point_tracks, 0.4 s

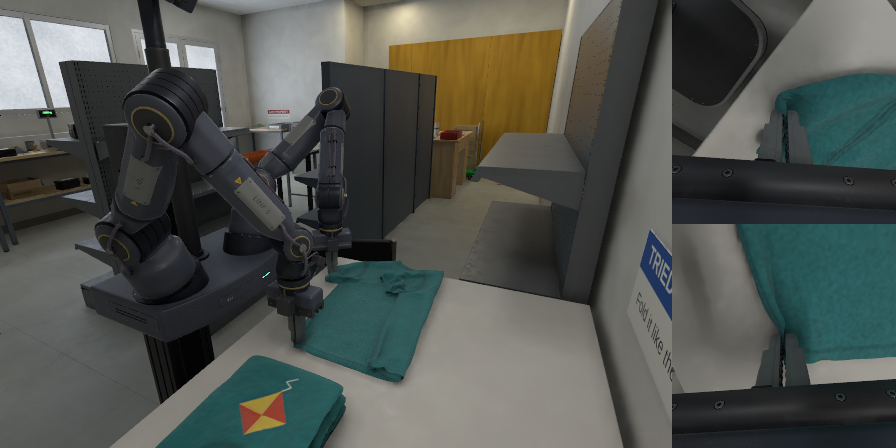R -83 243 781, 2 94 33, 89 13 -44, 3. L -11 135 1067, 3 94 33, 99 -7 12, 3. Base. Camera 1302, -3 -94 -33
0: (293.5, 286.0, 0.741)
1: (292.5, 333.6, 0.786)
2: (301.4, 336.5, 0.776)
10: (329.9, 230.6, 1.027)
11: (335.0, 268.1, 1.068)
12: (327.3, 268.8, 1.066)
base: (0.000, 0.000, 0.000)

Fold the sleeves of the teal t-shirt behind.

0: (297.3, 281.6, 0.732)
1: (293.0, 328.6, 0.781)
2: (303.0, 332.3, 0.770)
10: (331.6, 222.6, 1.009)
11: (337.5, 260.4, 1.054)
12: (328.9, 260.7, 1.054)
